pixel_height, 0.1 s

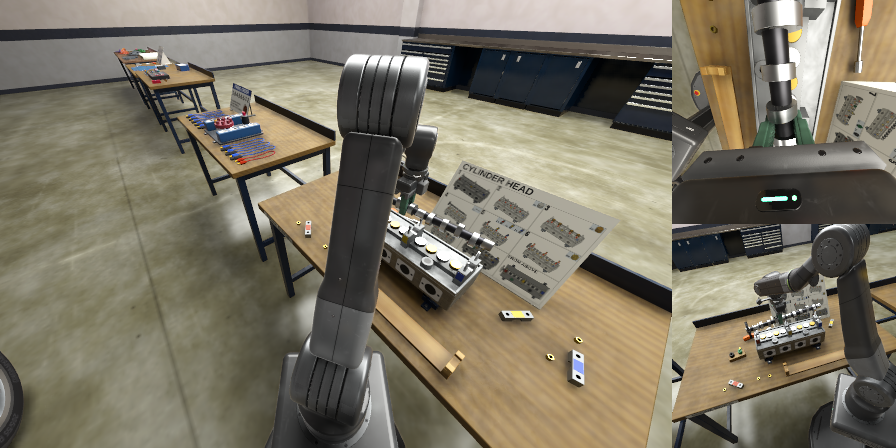R 225 475 618, 0 100 -1, 70 0 72, 25. Base. Camera 703, 0 66 75, 100 0 0

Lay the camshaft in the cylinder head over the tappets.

R403211203501512500476 B500500500
